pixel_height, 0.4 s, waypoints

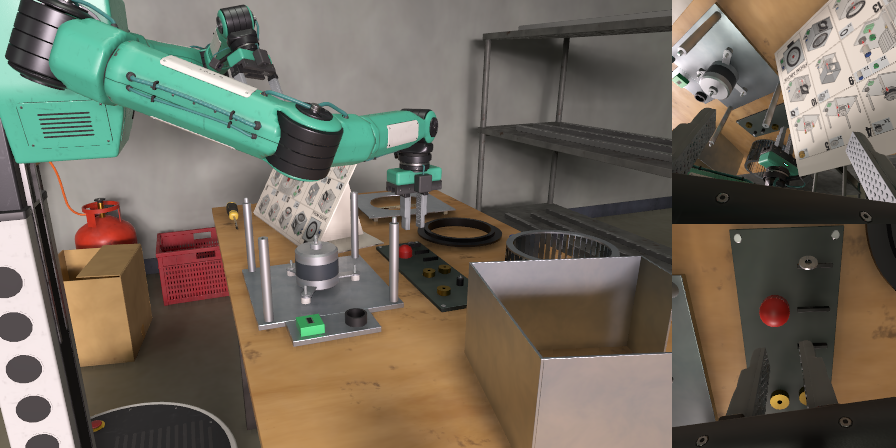R 159 348 1083, -1 100 -1, 91 1 41, 26. L -170 96 1266, 33 88 -35, 52 14 85, 110. Base. Camera 439, -1 30 95, 100 3 0

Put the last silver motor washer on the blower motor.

R409219072500515499500 L264101343 B500500500
